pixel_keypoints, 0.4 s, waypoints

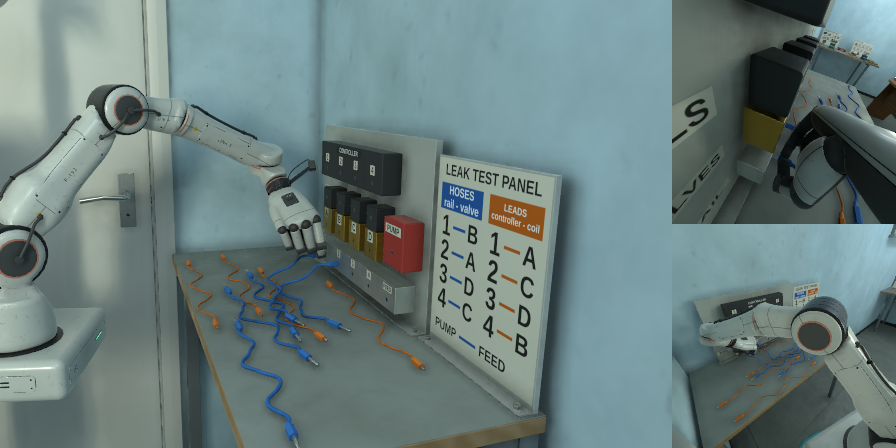R -46 86 1474, 28 91 31, 35 20 -91, 0, tips 24 53 155, 26 78 157, 10 64 89, -14 62 79, -32 60 72. Base. Camera 436, 2 -98 -21

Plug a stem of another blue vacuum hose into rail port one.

R472483502485546503487549503t504527484i506474481m500500500r500500500l501500500 B500500500
